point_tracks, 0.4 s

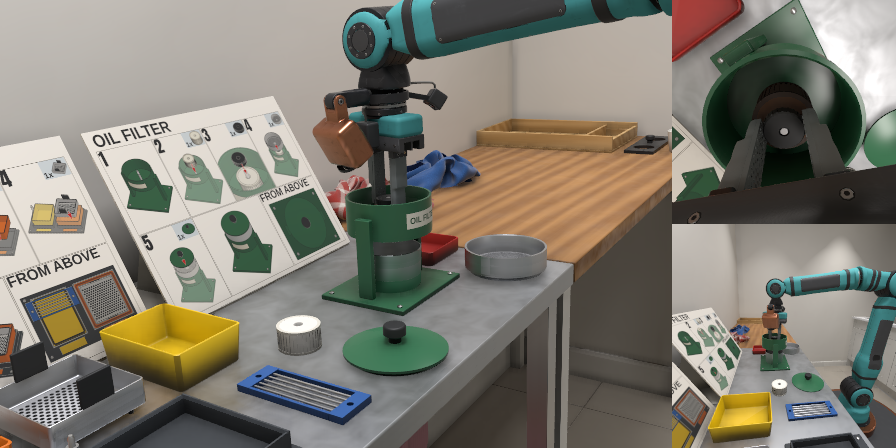R 76 -40 1076, 7 96 27, 59 18 -79, 33. Camera 401, -6 -96 -27
0: (383.6, 112.9, 1.044)
1: (376.0, 192.9, 1.097)
2: (399.4, 198.5, 1.056)

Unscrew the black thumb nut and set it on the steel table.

0: (383.6, 113.0, 1.043)
1: (372.8, 196.8, 1.076)
2: (402.1, 194.8, 1.076)
